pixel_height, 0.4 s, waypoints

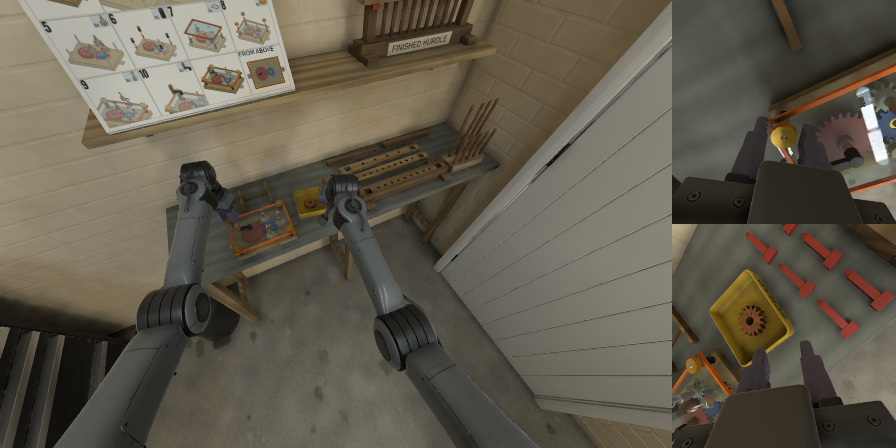R -27 610 497, -22 87 45, 93 32 -17, 35. L -374 642 454, 0 100 0, 98 0 -21, 35. Base. Head 0 56. Camera 708, 0 83 56, 100 0 0

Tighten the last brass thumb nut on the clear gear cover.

L228218066500390500500 B500500500
